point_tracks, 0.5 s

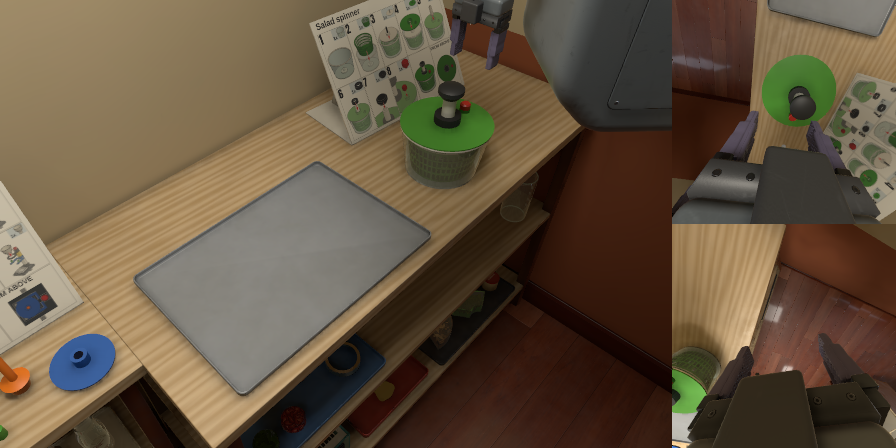R 630 -345 1142, 2 70 72, 98 14 -17, 94. L 266 -327 1021, 2 70 72, -71 -49 50, 70. Base. Camera 1693, -2 -70 -72
0: (650.8, 7.7, 1.056)
1: (600.0, 60.3, 1.151)
2: (656.6, 65.3, 1.132)
10: (484.4, -10.0, 0.935)
11: (453.8, 45.6, 1.043)
12: (493.5, 61.1, 0.998)
base: (0.000, 0.000, 0.000)

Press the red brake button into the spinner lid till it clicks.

done
